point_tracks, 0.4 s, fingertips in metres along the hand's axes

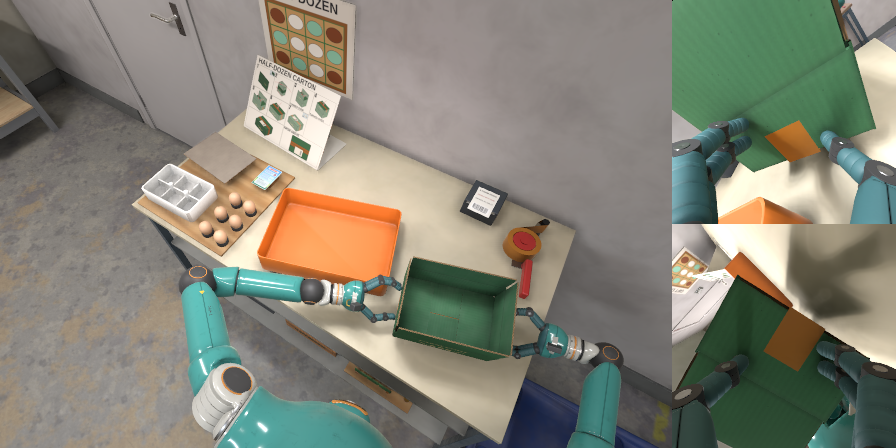R 452 278 1014, -91 -22 36, -14 96 23, 75, tips 0 -48 144, 12 44 146, -12 45 145. L 163 216 1063, 99 13 7, -14 96 25, 76, tips 0 49 144, 12 -45 144, -12 -44 147. Base. Camera 1117, -1 -56 -83
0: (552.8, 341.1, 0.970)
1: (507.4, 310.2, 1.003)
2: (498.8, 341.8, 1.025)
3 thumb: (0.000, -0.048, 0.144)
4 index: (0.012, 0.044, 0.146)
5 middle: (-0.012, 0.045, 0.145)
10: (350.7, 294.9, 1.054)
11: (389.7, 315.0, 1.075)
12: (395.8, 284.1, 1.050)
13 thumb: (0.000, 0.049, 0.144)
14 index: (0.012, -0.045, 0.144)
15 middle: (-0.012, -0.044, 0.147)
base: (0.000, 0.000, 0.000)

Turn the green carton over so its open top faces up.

0: (548.2, 342.9, 0.973)
1: (501.2, 314.7, 1.030)
2: (496.4, 342.2, 1.041)
3 thumb: (0.000, -0.043, 0.145)
4 index: (0.012, 0.042, 0.146)
5 middle: (-0.012, 0.043, 0.146)
10: (359.2, 304.1, 1.043)
11: (396.8, 319.0, 1.080)
12: (401.1, 291.9, 1.069)
13 thumb: (0.000, 0.045, 0.145)
14 index: (0.012, -0.044, 0.146)
15 middle: (-0.012, -0.043, 0.147)
